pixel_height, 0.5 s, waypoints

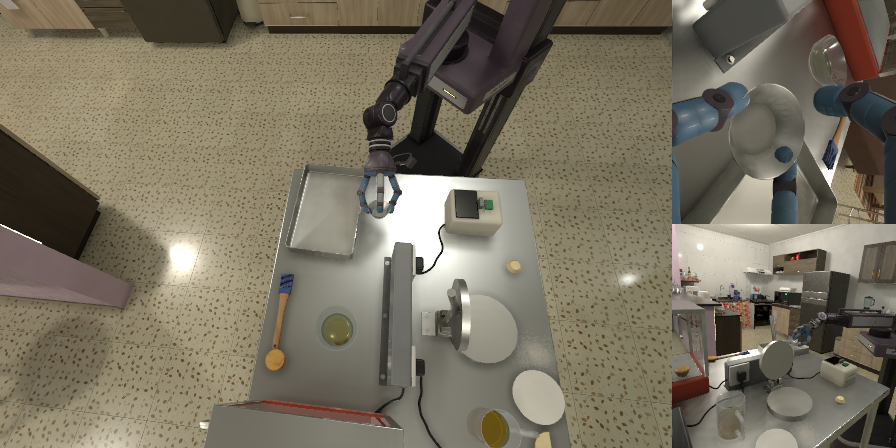R 64 788 437, -3 45 -89, -88 -44 -19, 49, tips 0 -34 147, 26 15 146, -29 17 147. Camera 922, -6 89 45, 100 7 0

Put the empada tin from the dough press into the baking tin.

R337202091524513498498t500502499i502501500m502497499
